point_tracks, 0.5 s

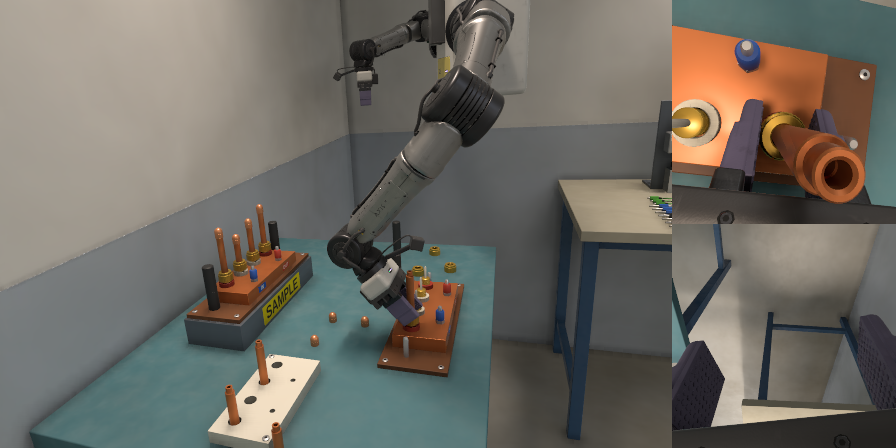R 109 -446 1685, 8 95 30, 7 -31 95, 94. L 144 170 903, 67 74 1, -33 31 -89, 30. Base. Camera 519, -8 -95 -30
0: (362.9, 65.5, 1.649)
1: (364.8, 101.2, 1.631)
2: (365.0, 99.4, 1.739)
10: (367.7, 264.3, 0.902)
11: (406.4, 316.3, 0.881)
12: (411.1, 304.0, 0.926)
base: (0.000, 0.000, 0.000)

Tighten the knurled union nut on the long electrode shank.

0: (362.9, 65.5, 1.649)
1: (364.8, 101.2, 1.631)
2: (365.0, 99.5, 1.739)
10: (397.9, 252.5, 0.950)
11: (399.0, 311.5, 0.902)
12: (419.5, 308.9, 0.905)
